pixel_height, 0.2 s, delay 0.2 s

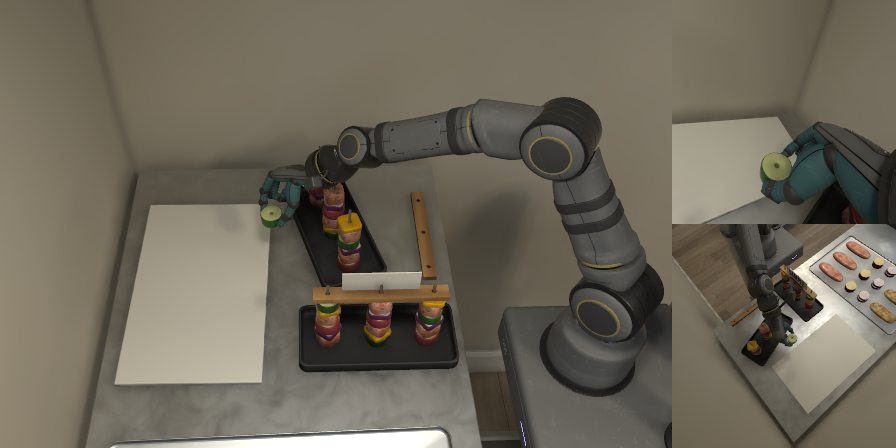R -100 935 853, -36 87 -35, -70 0 72, 20, tips 13 16 104, 12 60 105, 6 37 55. Base. Camera 1055, 1 75 66, 100 -1 0

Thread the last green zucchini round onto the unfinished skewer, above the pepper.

R304155171500501500485t501513497i502486497m500501498 B500500500
